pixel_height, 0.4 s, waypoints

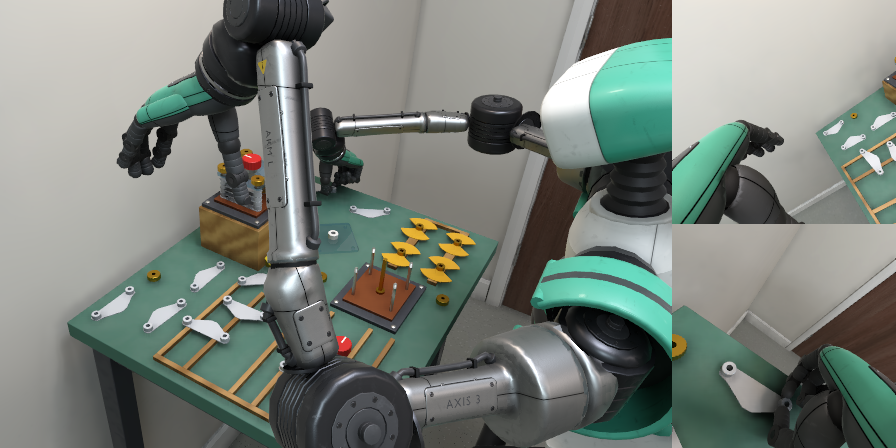R 49 707 1140, -1 100 -1, 50 2 87, 3, tips 18 33 106, 18 58 108, 6 44 71, -10 40 63, -21 39 57. L -122 338 558, 0 100 0, 88 0 -48, 96, tips 15 12 123, 21 -106 124, 4 -106 125, -13 -107 122, -28 -104 102. Base. Camera 709, 5 57 82, 100 -8 0

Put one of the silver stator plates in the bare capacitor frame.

R333181026500500500497t500501499i501496498m500500496r500501497l501501498 L196175371 B500500500
